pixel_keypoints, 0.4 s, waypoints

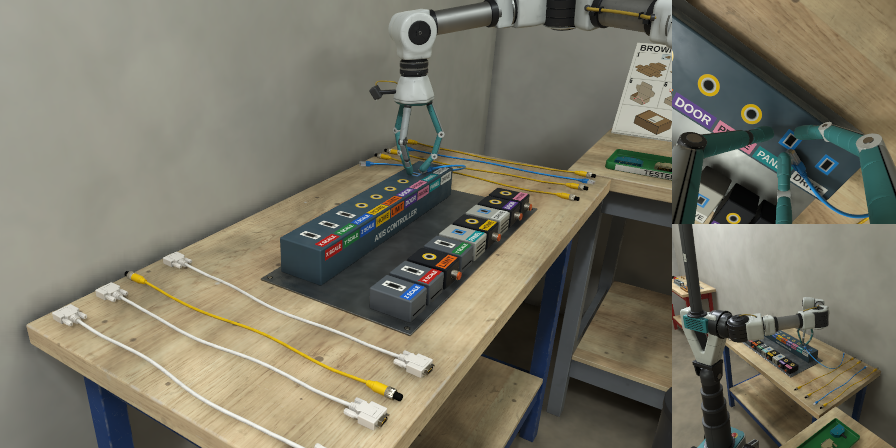R 173 -127 1346, 5 92 39, 48 -36 80, 26, tips 0 -19 200, 17 10 200, -17 10 200. Base. Camera 532, 0 -91 -41

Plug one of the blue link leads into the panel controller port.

R577328496573411499580404495t500499500i499499500m500500500 B500500500
